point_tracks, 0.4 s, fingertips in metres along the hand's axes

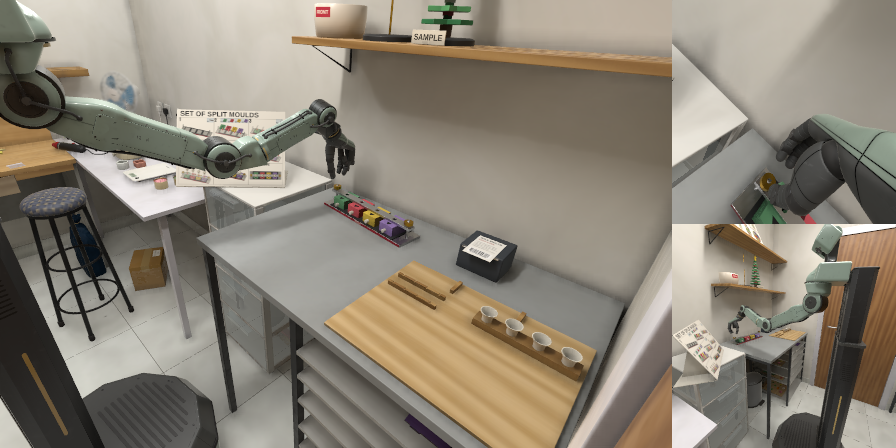R 5 -191 1330, -3 88 47, 56 -38 74, 35, tips 19 29 148, 31 83 150, 8 83 150, -13 48 79. Base. Camera 594, 3 -88 -48
0: (337.4, 138.4, 1.273)
1: (332.0, 173.0, 1.309)
2: (340.5, 168.9, 1.350)
3 thumb: (0.019, 0.029, 0.148)
4 index: (0.031, 0.083, 0.150)
5 middle: (0.008, 0.083, 0.150)
6 ring: (-0.013, 0.048, 0.079)
base: (0.000, 0.000, 0.000)

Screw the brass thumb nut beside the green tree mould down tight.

0: (337.9, 144.5, 1.281)
1: (334.0, 179.0, 1.315)
2: (339.3, 174.0, 1.361)
6 ring: (-0.013, 0.049, 0.079)
